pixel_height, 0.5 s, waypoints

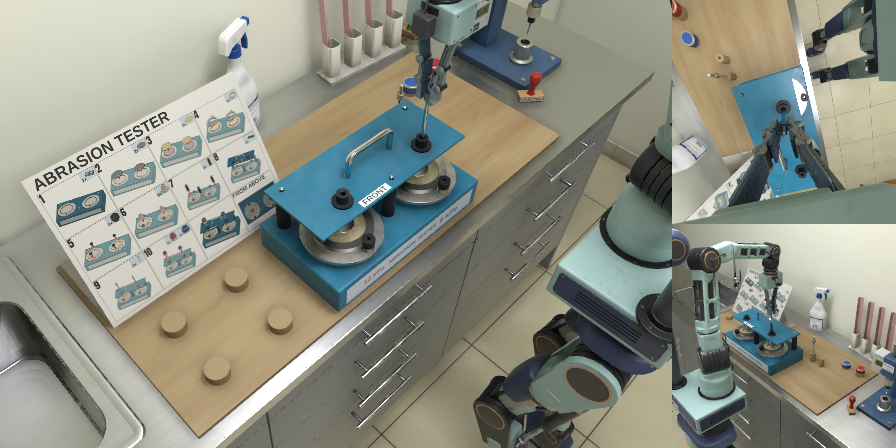R 173 691 894, 1 100 0, 69 0 -72, 15. Base. Camera 1002, 1 76 65, 100 -1 0

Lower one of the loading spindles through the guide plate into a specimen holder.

R426104277500500500485
